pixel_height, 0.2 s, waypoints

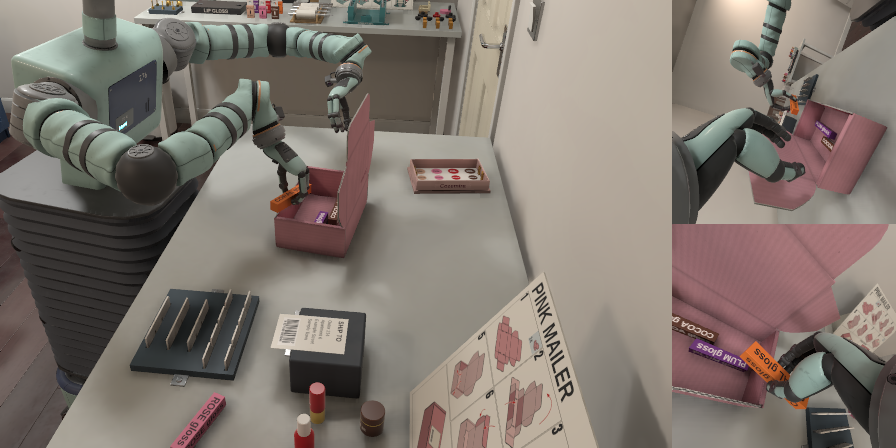R -82 598 978, -8 99 6, 80 10 -58, 16, tips 13 24 104, 17 53 106, 3 53 105. L 23 556 1214, 18 87 -46, 44 34 83, 34, tips 13 -16 105, 18 -63 106, 4 -62 106. Base. Camera 726, 1 56 83, 100 -1 0

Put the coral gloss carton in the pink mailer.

R299181125500482500485t501506498i500495499m500497499 L342126170500500500501t501501500i500500500m500500500 B500500500
